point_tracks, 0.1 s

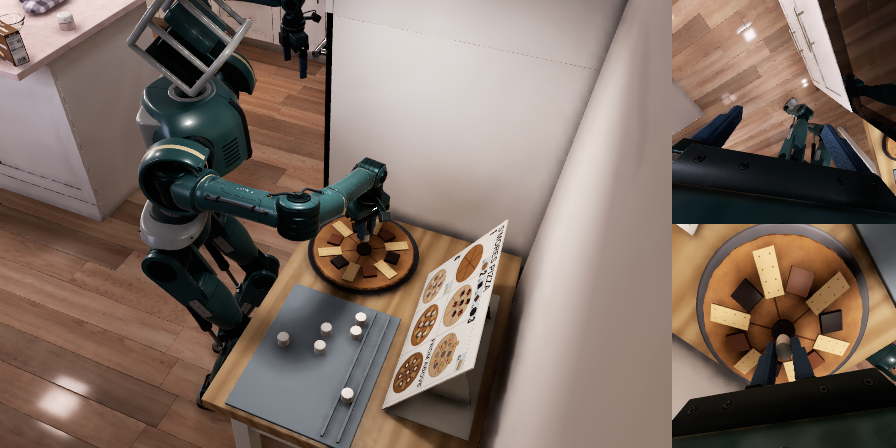R 78 24 1540, -4 72 70, -79 41 -46, 20. L -128 -498 1807, -2 71 70, 45 63 -63, 110. Base. Camera 1176, 3 -71 -70
0: (367.7, 198.6, 1.457)
1: (370.1, 229.0, 1.549)
2: (358.5, 235.3, 1.531)
10: (293.1, 28.0, 1.723)
11: (302.8, 74.1, 1.766)
12: (285.9, 55.0, 1.848)
base: (0.000, 0.000, 0.000)

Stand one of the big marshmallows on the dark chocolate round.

0: (367.7, 199.9, 1.459)
1: (369.7, 230.2, 1.552)
2: (358.6, 236.2, 1.534)
10: (293.0, 28.0, 1.723)
11: (302.7, 74.1, 1.766)
12: (285.9, 55.0, 1.848)
